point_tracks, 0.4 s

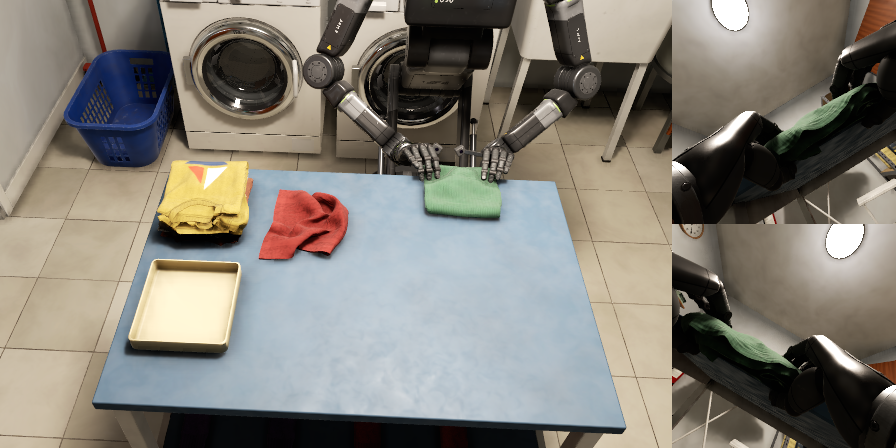R 235 -111 1534, 19 81 -55, 9 -58 -81, 28, tips 16 20 124, 24 64 126, 3 62 126, -13 56 122, -28 89 109. L 368 -103 1537, -28 79 -54, 8 58 81, 31, tips 15 -26 123, 20 -74 129, 3 -68 127, -12 -77 121, -28 -87 110. Base. Camera 1034, 2 -69 -73
0: (417.4, 141.8, 1.601)
1: (428.3, 183.8, 1.554)
2: (432.5, 171.5, 1.515)
3: (0.016, 0.020, 0.124)
4: (0.024, 0.064, 0.126)
5: (0.003, 0.062, 0.126)
6: (-0.013, 0.056, 0.122)
7: (-0.028, 0.089, 0.109)
10: (491.5, 146.0, 1.602)
11: (483.2, 187.7, 1.557)
12: (485.4, 174.6, 1.516)
13: (0.015, -0.026, 0.123)
14: (0.020, -0.074, 0.129)
15: (0.003, -0.068, 0.127)
16: (-0.012, -0.077, 0.121)
17: (-0.028, -0.087, 0.110)
base: (0.000, 0.000, 0.000)

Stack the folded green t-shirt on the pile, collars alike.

0: (417.7, 141.9, 1.603)
1: (429.3, 182.1, 1.550)
2: (432.2, 173.8, 1.524)
3: (0.020, 0.069, 0.103)
4: (0.019, 0.032, 0.113)
5: (0.005, 0.043, 0.118)
6: (-0.012, 0.048, 0.119)
7: (-0.028, 0.088, 0.109)
10: (492.0, 144.8, 1.600)
11: (484.1, 184.2, 1.548)
12: (485.7, 175.6, 1.522)
13: (0.022, -0.077, 0.099)
14: (0.020, -0.060, 0.122)
15: (0.006, -0.034, 0.117)
16: (-0.012, -0.061, 0.122)
17: (-0.028, -0.086, 0.110)
